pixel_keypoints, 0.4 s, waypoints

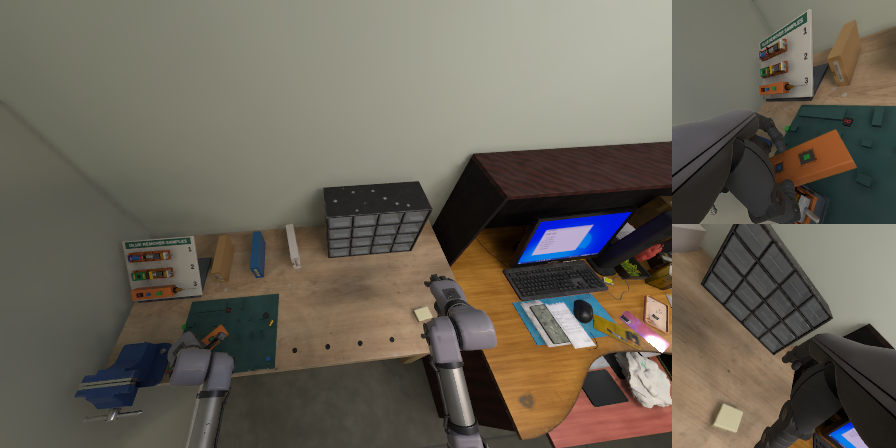R 309 240 696, 21 52 83, -7 -84 54, 96, tips 15 -12 123, 26 105 124, 5 106 125, -16 106 122, -40 102 103. L -430 399 721, -2 60 80, 86 42 -29, 20, tips 15 -22 109, 23 -70 110, 5 -45 63, -12 -42 56, -28 -39 51. Base. Camera 1804, 0 -62 -79

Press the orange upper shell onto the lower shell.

R605598500t500500500i500500500r500500500 L328692472352704477351692479t502483494i499516492m500500500r500500500l500500500 B500500500
